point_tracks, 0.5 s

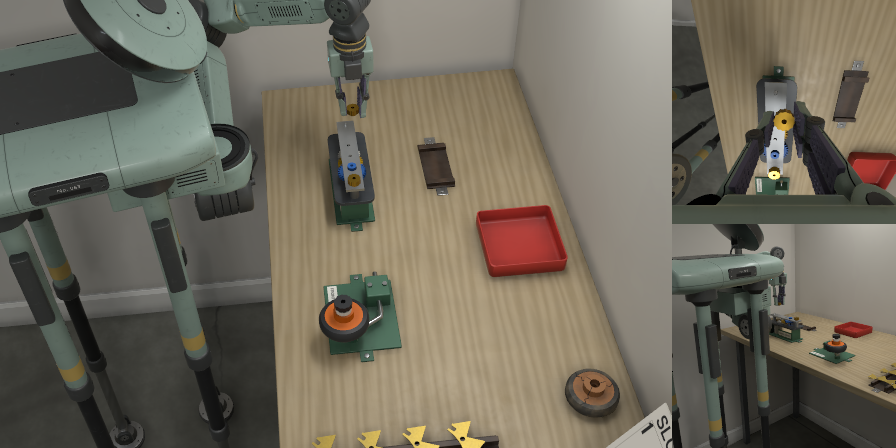R 33 -241 1828, 5 69 72, 99 -12 5, 24. Base. Camera 1337, -4 -69 -72
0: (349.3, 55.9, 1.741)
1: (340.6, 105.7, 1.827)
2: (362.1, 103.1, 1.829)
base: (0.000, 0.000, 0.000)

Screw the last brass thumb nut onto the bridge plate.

0: (341.5, 61.7, 1.774)
1: (336.9, 112.4, 1.854)
2: (350.3, 106.0, 1.867)
